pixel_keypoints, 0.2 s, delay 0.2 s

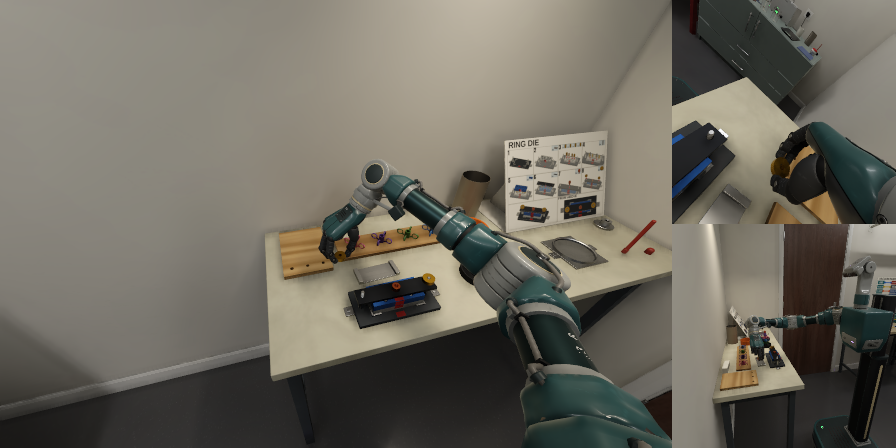R 11 80 651, 0 78 62, -92 24 -30, 22, tips 15 27 124, 23 64 125, 5 64 125, -10 43 56, -22 42 51. Base. Head -11 38. Camera 552, 0 -79 -62

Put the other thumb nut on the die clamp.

R520512388520564406515576394t501515496i499492498m500493497r500500500l501499501 B500500500 E501500
